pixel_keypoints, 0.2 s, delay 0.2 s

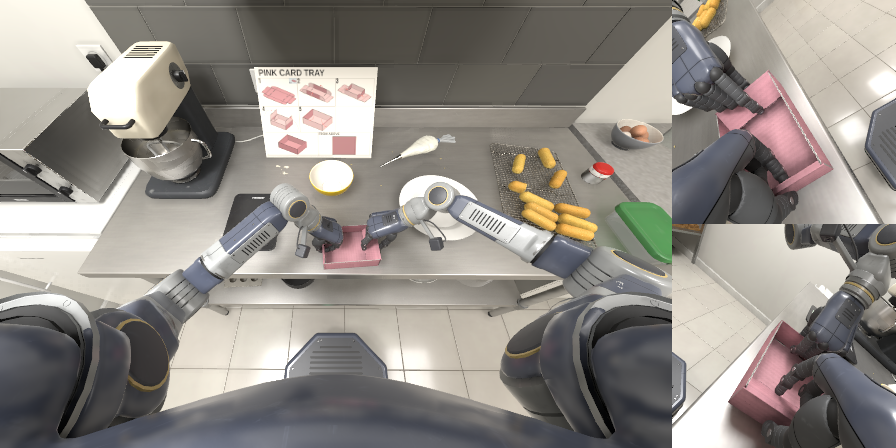R 113 61 683, -12 53 84, -99 0 -14, 15, tips 21 28 125, 24 75 127, 6 40 64, -10 37 59, -21 38 54. L -35 77 689, -22 53 82, -97 -2 -25, 0, tips 16 -37 122, 17 -52 120, 7 -45 63, -10 -43 56, -22 -41 51. Base. Head 0 58. Camera 640, 0 -53 -85

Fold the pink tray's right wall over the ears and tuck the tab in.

R546498506540529504534530509t496514496i493485495m501503508r500503506l500502504 L496508512484539510490538510t504470485i503517492m500500500r500500500l501501501 B500500500
